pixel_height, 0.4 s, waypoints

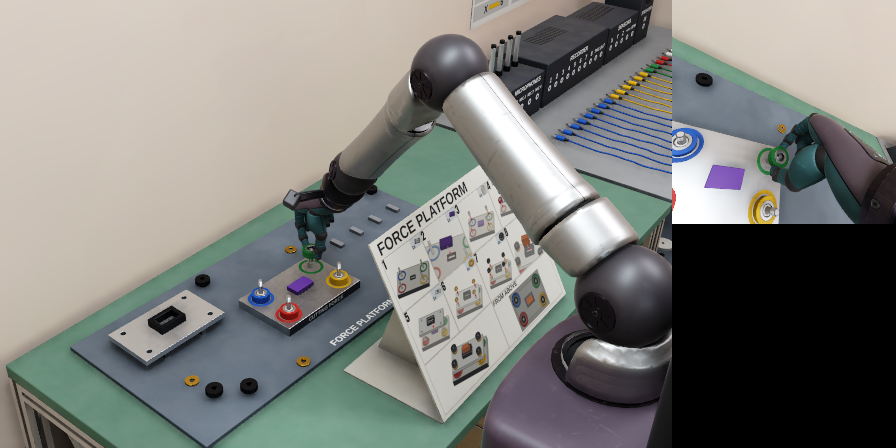R -37 881 1327, 0 100 0, -52 0 85, 16, tips 16 24 124, 16 66 125, 7 45 62, -10 43 56, -22 42 51. Base. Camera 951, 1 53 85, 100 -1 0

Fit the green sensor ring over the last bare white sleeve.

R310252058500500500485t502519495i502482494m500500500r500500500l501500500 B500500500
